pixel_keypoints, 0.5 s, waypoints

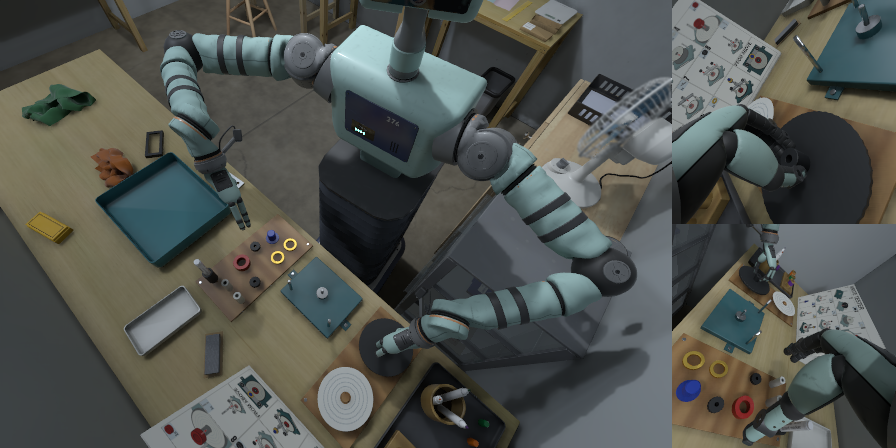R -233 -37 720, -5 47 88, 47 79 -40, 81, tips 13 -10 103, 18 89 104, 3 90 105. L 129 300 751, -5 47 88, 91 -35 24, 20, tips 13 -23 105, 18 -55 106, 4 -55 105. Base. Camera 850, 5 -47 -88

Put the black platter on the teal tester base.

R389430500t500500500i500500500m500500500 L561668512553675506547681512t501482494i499512496m500506498 B500500500
